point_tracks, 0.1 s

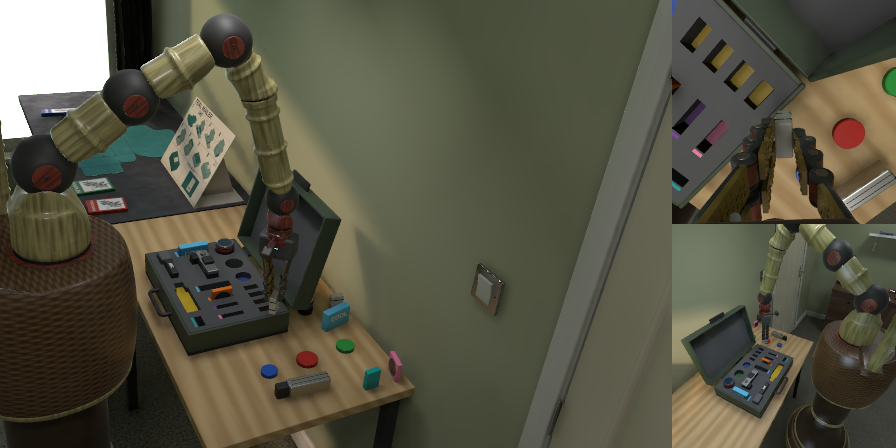R -160 180 1832, -10 87 48, 96 21 -17, 17. Base. Camera 1209, 10 -87 -48
0: (277.1, 252.7, 1.774)
1: (267.5, 289.9, 1.835)
2: (280.9, 293.1, 1.829)
base: (0.000, 0.000, 0.000)

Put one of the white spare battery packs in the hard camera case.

0: (272.9, 242.0, 1.789)
1: (265.3, 279.2, 1.851)
2: (275.1, 282.6, 1.842)
